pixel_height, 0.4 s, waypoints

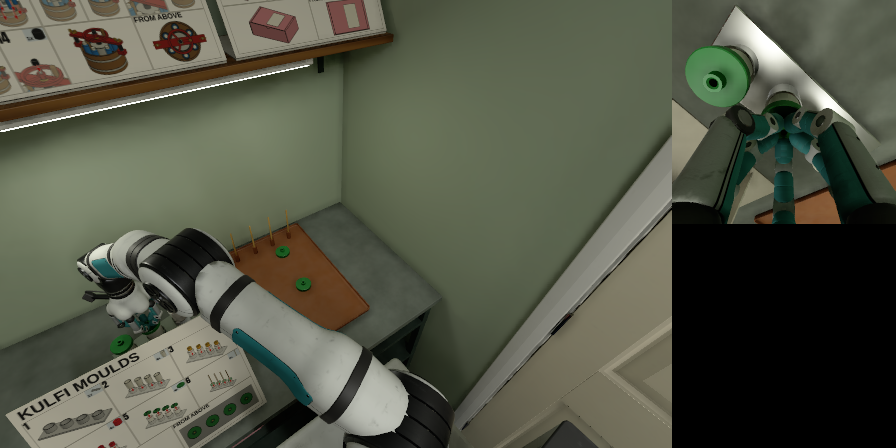R -520 808 461, -1 100 0, 82 1 58, 11, tips 0 -13 146, 12 -4 146, 8 11 146, -8 11 146, -13 -4 146. Base. Camera 912, 0 69 73, 100 0 0

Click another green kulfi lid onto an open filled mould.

R145320105501500501498t500500500i500500500m500500500r500500500l500500500 B500500500
